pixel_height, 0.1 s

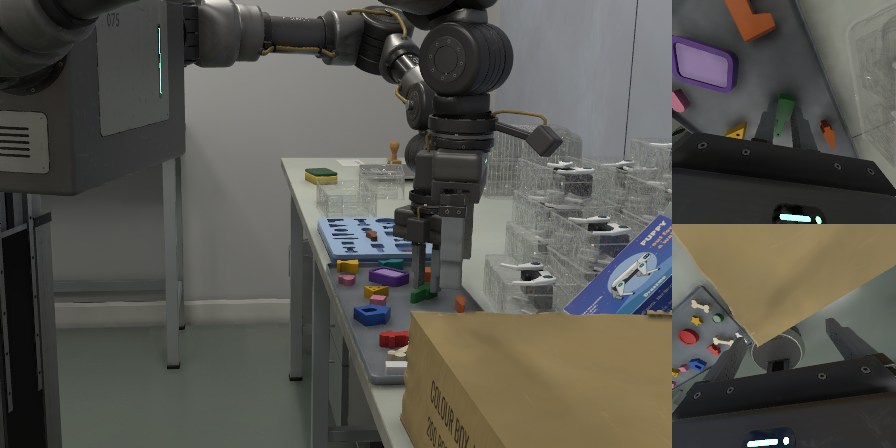R 130 248 926, 0 100 0, -22 0 -98, 110. L 156 423 1442, 0 100 0, 80 0 -60, 21. Camera 452, 0 22 98, 100 -2 0

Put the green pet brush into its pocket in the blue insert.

R456260204500500500500 L426281029500500500479
